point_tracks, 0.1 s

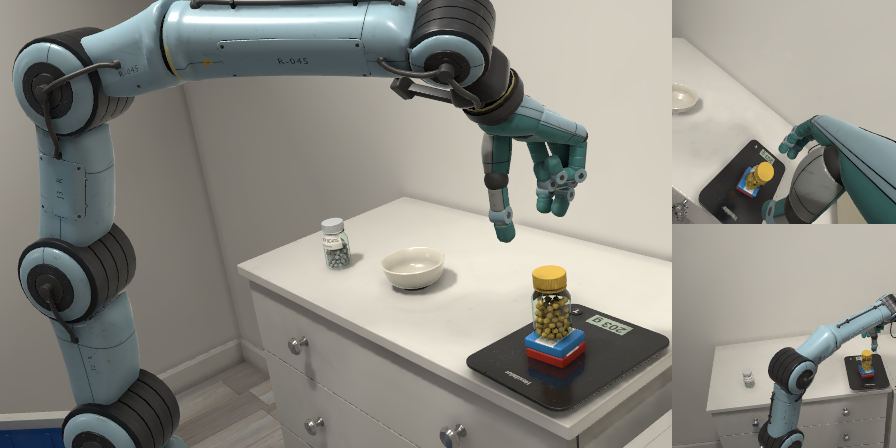R 228 -11 880, 16 93 34, 74 -34 58, 72, tips 17 11 148, 28 100 149, 8 100 149, -12 47 77, -26 47 69. Camera 552, -16 -93 -34
0: (520.5, 114.2, 0.839)
1: (504.6, 226.8, 0.853)
2: (550.8, 200.7, 0.907)
3: (0.017, 0.011, 0.148)
4: (0.028, 0.100, 0.149)
5: (0.008, 0.100, 0.149)
6: (-0.012, 0.047, 0.077)
7: (-0.026, 0.047, 0.069)

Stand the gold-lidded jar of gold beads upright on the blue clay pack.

0: (515.7, 109.3, 0.832)
1: (499.3, 222.9, 0.846)
2: (546.2, 197.1, 0.900)
3: (0.018, 0.011, 0.148)
6: (-0.012, 0.048, 0.078)
7: (-0.025, 0.047, 0.070)
